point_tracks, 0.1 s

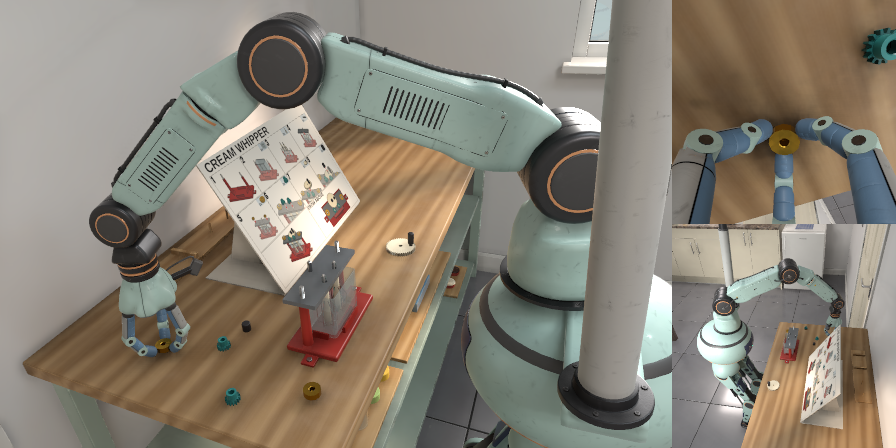R -301 206 873, 7 87 49, 20 47 -86, 26, tips 0 -21 146, 18 10 147, -18 11 147. Base. Camera 1421, -7 -87 -49
0: (144.9, 285.9, 0.814)
1: (163.5, 332.8, 0.893)
2: (161.1, 350.5, 0.854)
3: (0.000, -0.021, 0.146)
4: (0.018, 0.010, 0.147)
5: (-0.018, 0.011, 0.147)
base: (0.000, 0.000, 0.000)

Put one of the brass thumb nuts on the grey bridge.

0: (144.9, 285.9, 0.814)
1: (163.1, 335.9, 0.886)
2: (161.5, 347.1, 0.861)
3: (0.000, -0.016, 0.146)
4: (0.015, 0.009, 0.147)
5: (-0.015, 0.009, 0.147)
